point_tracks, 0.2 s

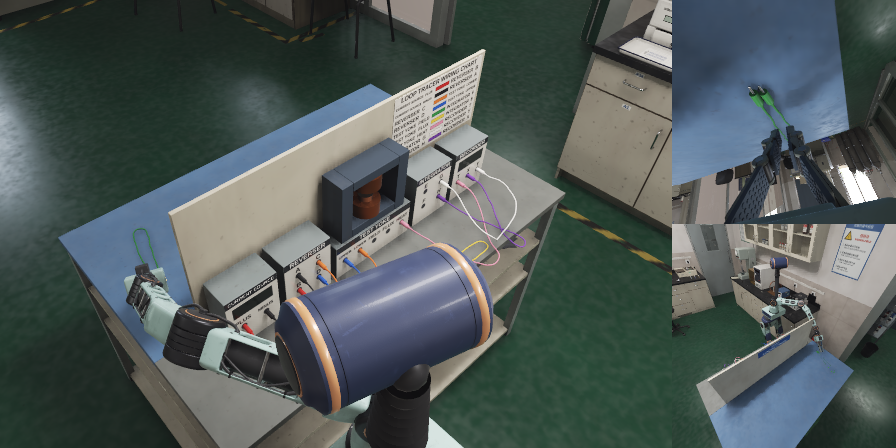R -516 147 1574, -28 -4 96, -93 26 -26, 12. Base. Camera 2096, 0 -71 -70
0: (146.2, 282.2, 1.459)
1: (153.5, 274.7, 1.578)
2: (141.7, 278.0, 1.570)
base: (0.000, 0.000, 0.000)

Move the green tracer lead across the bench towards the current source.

0: (146.8, 278.0, 1.474)
1: (153.6, 270.7, 1.593)
2: (142.1, 274.0, 1.585)
